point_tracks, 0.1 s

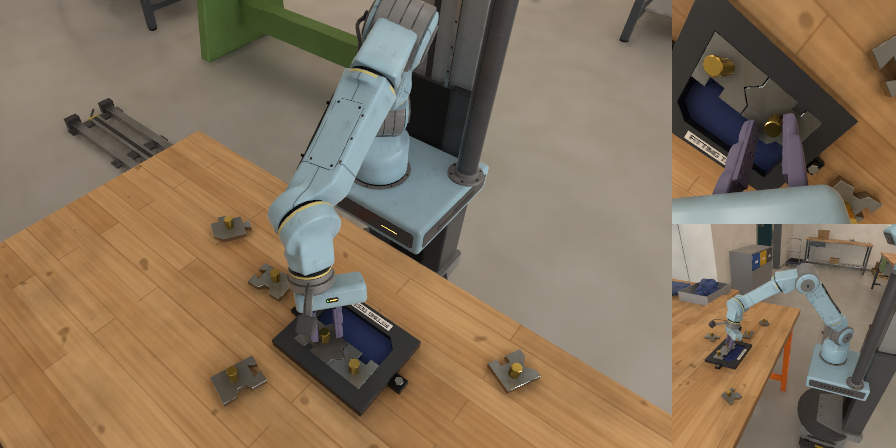R -28 167 781, 8 89 45, -98 15 -12, 26. Base. Camera 714, -1 -70 -72
0: (308.7, 264.5, 0.727)
1: (331.4, 328.4, 0.784)
2: (301.9, 333.7, 0.778)
base: (0.000, 0.000, 0.000)

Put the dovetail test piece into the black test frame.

0: (307.0, 256.5, 0.714)
1: (330.2, 322.1, 0.771)
2: (300.2, 327.4, 0.765)
